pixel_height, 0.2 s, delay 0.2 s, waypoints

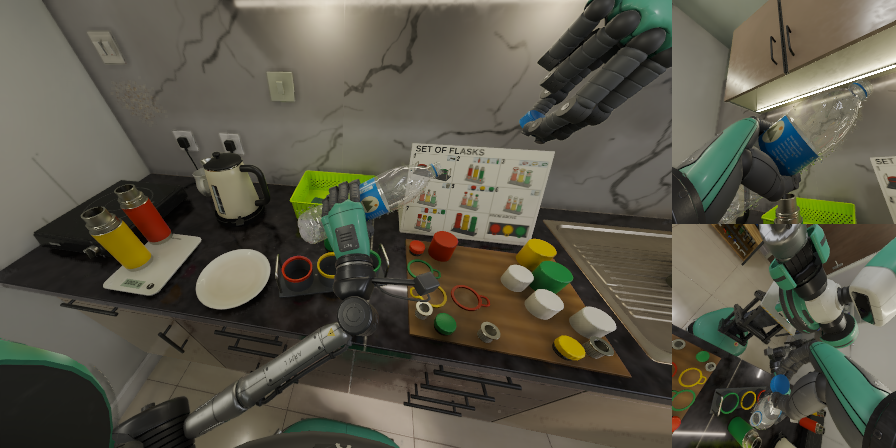R 225 80 259, -27 91 32, -41 19 -89, 23, tips 15 27 124, 23 65 125, 7 65 125, -10 43 56, -22 42 51. L 47 270 366, 21 25 94, 37 87 -32, 39, tips 19 -20 123, 21 -79 125, 4 -70 128, -13 -73 121, -28 -78 109. Base. Head 10 40. Camera 552, 0 67 74, 100 1 0

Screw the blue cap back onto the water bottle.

R541118471500500500485t502519494i499489497m500491496r500500500l500499501 L386199293497524475485t501458484i499517498m501522491r500503499l500502500 B500500500
